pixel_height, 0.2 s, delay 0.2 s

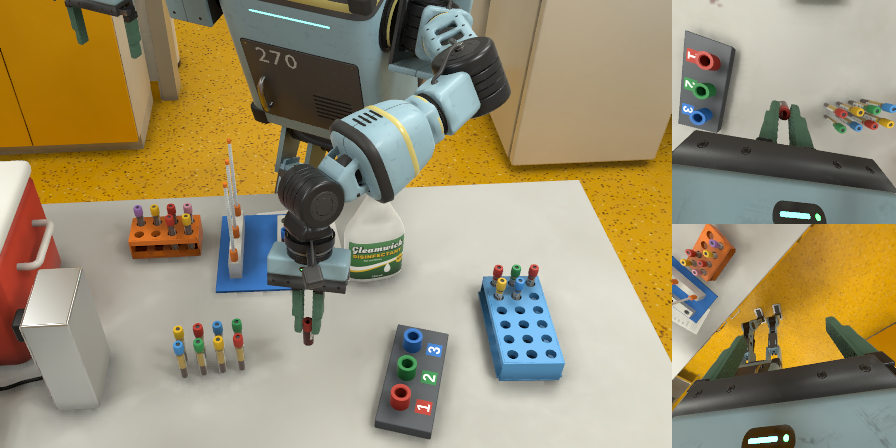R -414 657 1208, 0 100 0, -91 0 42, 110. L -39 831 692, -3 97 -25, -99 0 15, 14. Base. Camera 960, 0 67 74, 100 0 0

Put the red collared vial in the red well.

R108042303 L353367116500507500486 B500500500
